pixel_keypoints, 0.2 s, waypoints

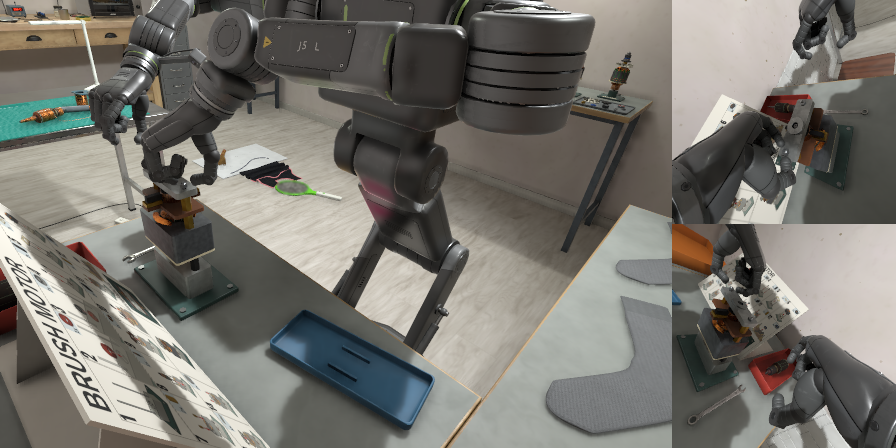R -373 -140 726, -11 97 23, -13 22 -97, 33, tips 15 13 109, 15 80 110, 7 43 74, -10 40 66, -22 39 59. L -220 -53 590, -6 86 51, 100 3 5, 8, tips 17 -31 106, 18 -63 108, 7 -44 74, -10 -41 65, -22 -39 59. Base. Camera 1303, 6 -85 -52

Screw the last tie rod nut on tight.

R291276501302381504281382497t500500500i500500500m500500500r500500499l500500500 L337321499361442510337447490t500500500i500500500m500500500r500501501l500500500 B500500500
